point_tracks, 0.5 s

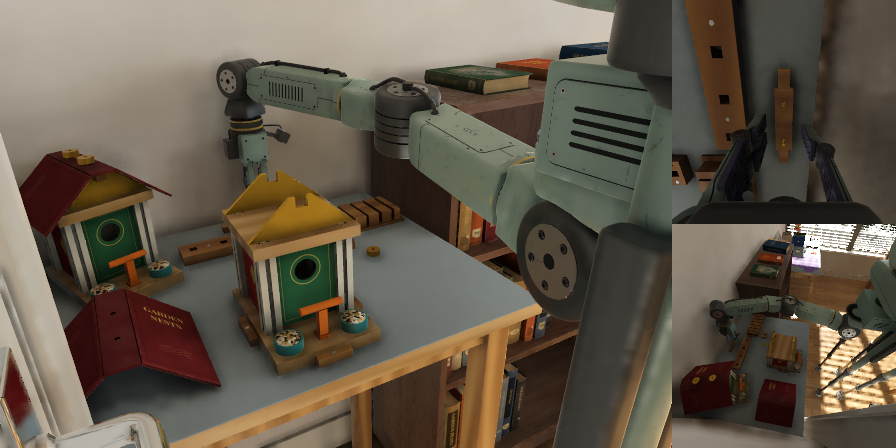R -167 -48 1037, 4 91 41, -45 -35 82, 44. Base. Camera 432, -4 -91 -41
0: (247.8, 143.3, 0.988)
1: (259.4, 204.9, 1.011)
2: (249.5, 195.1, 1.063)
base: (0.000, 0.000, 0.000)

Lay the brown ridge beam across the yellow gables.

0: (249.6, 158.8, 1.001)
1: (261.1, 219.3, 1.024)
2: (251.1, 208.9, 1.077)
